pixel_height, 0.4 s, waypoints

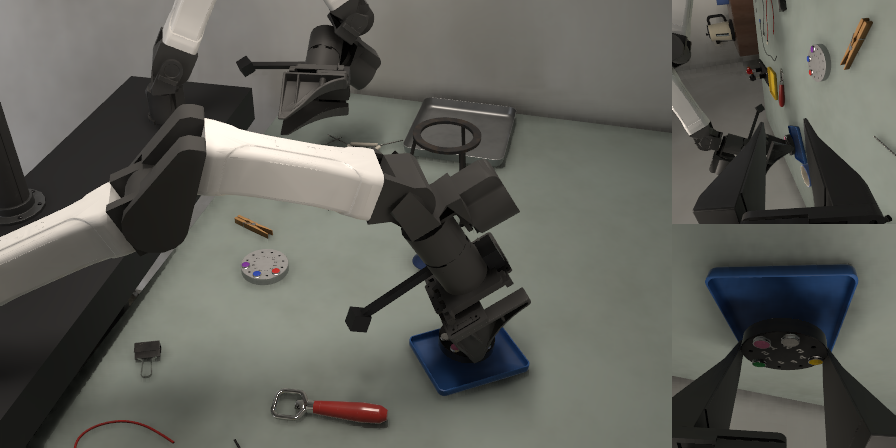R 144 687 686, 51 86 10, -19 0 98, 69. L -96 585 1058, -12 33 -94, 3 95 32, 34. Camera 728, -2 60 80, 100 3 0

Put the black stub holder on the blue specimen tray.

R468346019500500500490 L283120143500500499500
